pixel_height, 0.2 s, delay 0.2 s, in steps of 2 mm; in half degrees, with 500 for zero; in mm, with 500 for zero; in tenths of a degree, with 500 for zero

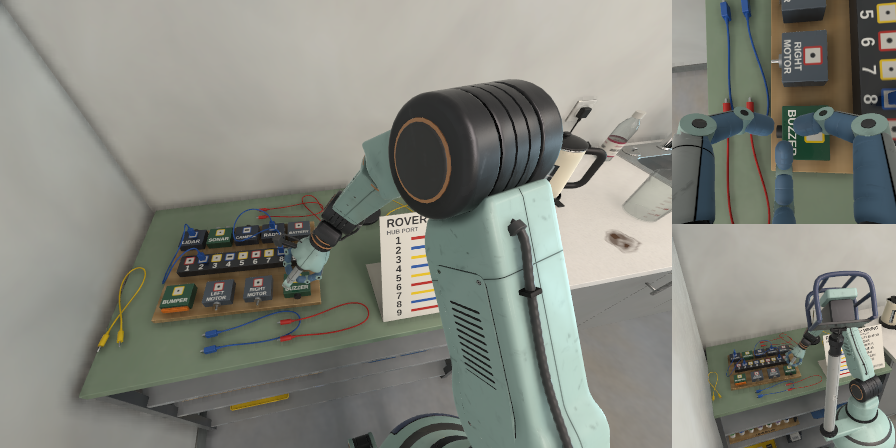R -118 598 360, -54 83 -15, 32 36 88, 22, tips 0 -19 132, 16 9 132, -16 10 133. Base. Camera 1554, 0 73 68, 100 0 0

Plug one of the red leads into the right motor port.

R294306466470554493501t500500500i500500500m500500500 B500500500
